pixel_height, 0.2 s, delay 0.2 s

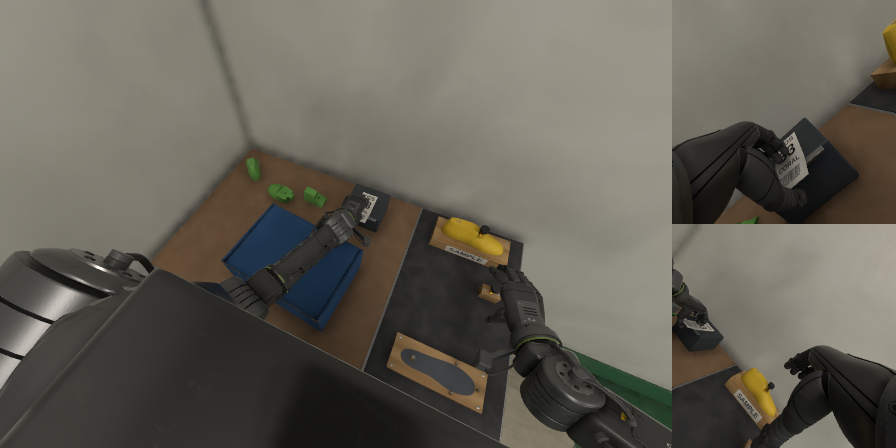R 305 535 177, 8 89 44, 16 -45 88, 81, tips 13 -11 103, 17 89 104, 4 89 105, -11 90 102, -24 88 86. L 74 702 487, 16 93 34, -39 38 -84, 43, tips 13 -11 105, 18 -69 106, 3 -65 105, -10 -64 102, -23 -64 92. Base. Head 25 57. Camera 781, 0 84 54, 100 0 0

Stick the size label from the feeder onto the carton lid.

R492294247t500501500i501500500m500500500r500501500l500500500 L360209094500500500494t500501500i500507500m500508500r500508500l500508500
